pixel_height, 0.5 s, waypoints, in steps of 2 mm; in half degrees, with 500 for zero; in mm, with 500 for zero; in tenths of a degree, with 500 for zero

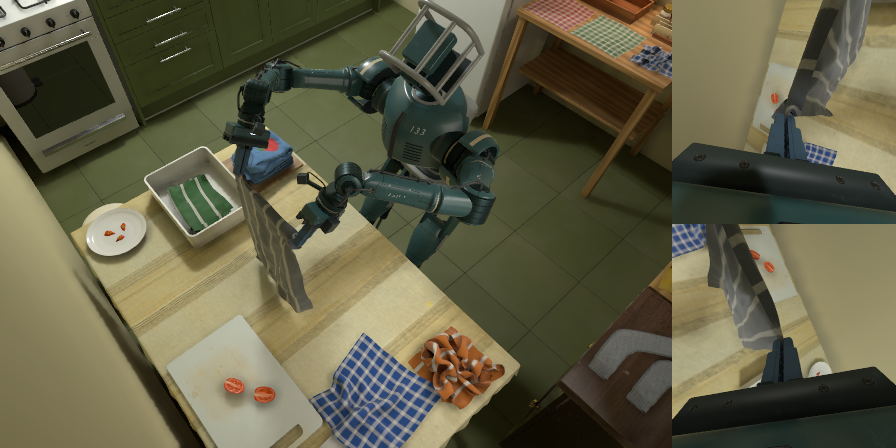R -252 991 873, -27 76 -58, -76 -54 -36, 3. L -81 994 653, -54 80 -24, 56 56 61, 3. Base. Camera 2180, 1 82 58, 100 -1 0

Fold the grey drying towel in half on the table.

R259169572507496491501 L320236571508503490501 B500500500
